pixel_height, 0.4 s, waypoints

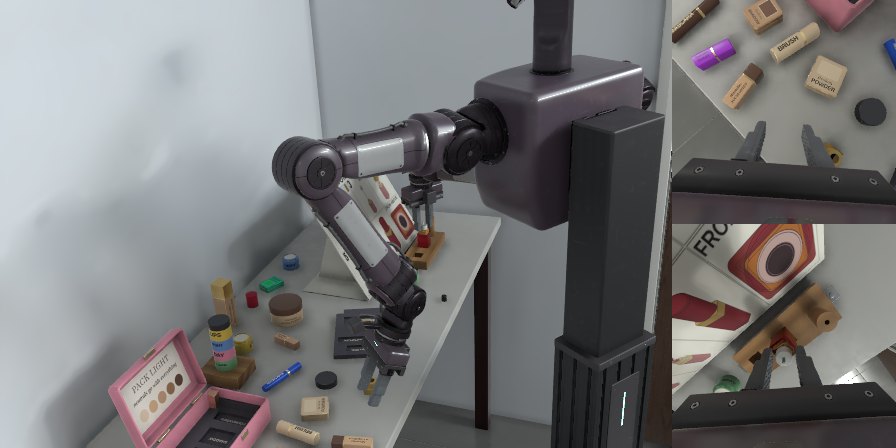R 171 880 1871, 0 100 0, 86 0 51, 29. L -13 906 1173, -39 91 -14, -34 0 94, 46. Base. Camera 971, -4 42 91, 100 9 0

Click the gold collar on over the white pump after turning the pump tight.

R422223091500424500500 L369376059500519499500 B500500500
